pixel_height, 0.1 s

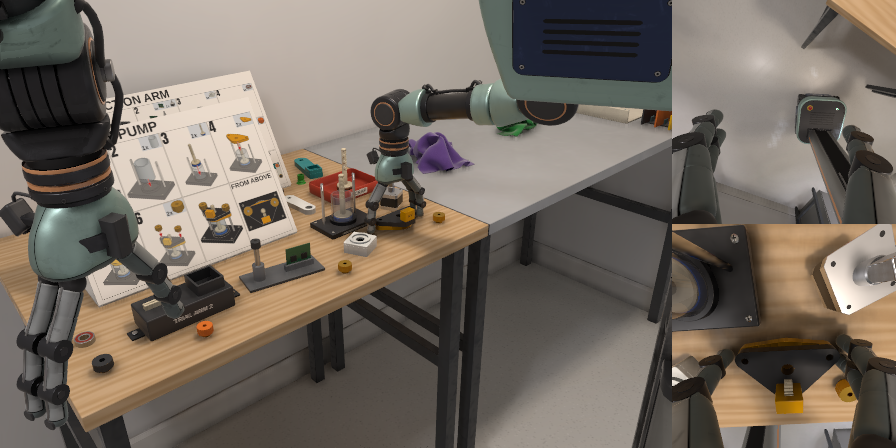R 99 569 1164, 0 100 0, 79 0 61, 112, tips 0 -65 145, 12 65 147, -12 64 147. L -205 320 420, 0 100 0, 45 0 89, 126, tips 0 75 145, 12 -74 147, -12 -74 147. Base. Camera 586, -2 45 90, 100 5 0

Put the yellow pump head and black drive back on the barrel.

R394216017500500500497t500503500i500496500m500496500 L115348265 B500500500
